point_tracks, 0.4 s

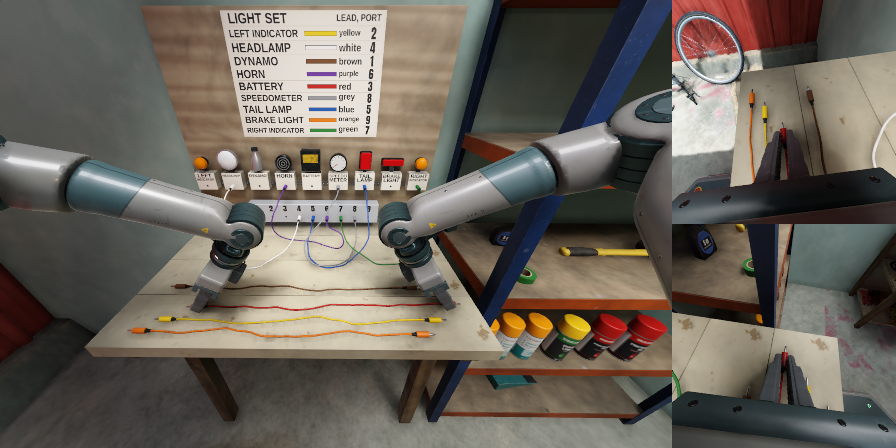R 264 183 534, 57 70 42, 0 51 -86, 11. L -321 187 528, -58 71 41, -2 -51 86, 10. Base. Camera 448, 0 -86 -51
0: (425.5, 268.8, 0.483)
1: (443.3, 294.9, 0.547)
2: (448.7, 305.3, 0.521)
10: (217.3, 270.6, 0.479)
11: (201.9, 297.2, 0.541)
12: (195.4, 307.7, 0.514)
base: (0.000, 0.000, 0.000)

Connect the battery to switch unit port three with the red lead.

0: (424.2, 253.2, 0.467)
1: (443.4, 283.2, 0.527)
2: (447.3, 289.8, 0.509)
10: (215.0, 255.4, 0.460)
11: (199.3, 285.9, 0.519)
12: (194.5, 292.8, 0.502)
